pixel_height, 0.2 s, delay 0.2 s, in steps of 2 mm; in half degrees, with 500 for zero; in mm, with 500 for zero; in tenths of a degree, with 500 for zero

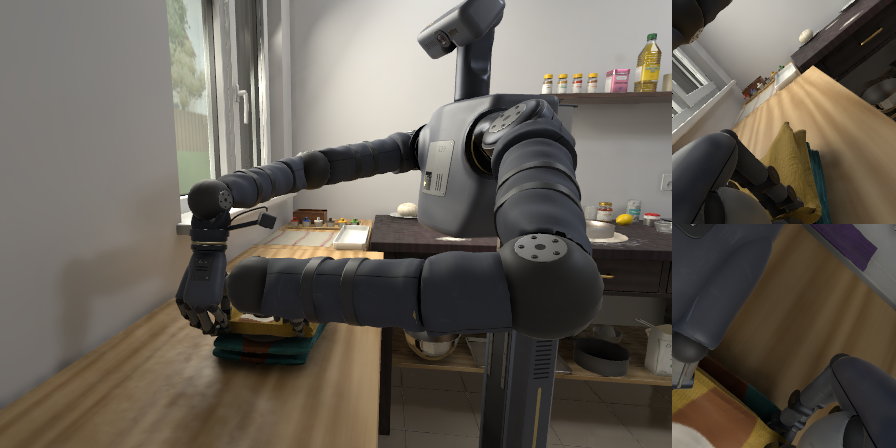R -199 292 635, 6 90 43, -12 44 -89, 2, tips 15 35 125, 22 51 126, 7 53 126, -13 47 122, -28 49 109. L -60 286 624, 5 90 43, -12 43 -89, 2, tips 15 -35 125, 21 -51 126, 4 -53 126, -13 -49 122, -28 -49 109. Base. Camera 1206, 0 17 99, 100 0 0

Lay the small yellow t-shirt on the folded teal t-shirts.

R223326454500500500498t505540480i497478489m498488493r500501500l500500500 L300326457500500500498t506459478i497523489m501513493r501502499l500500500 B500500500
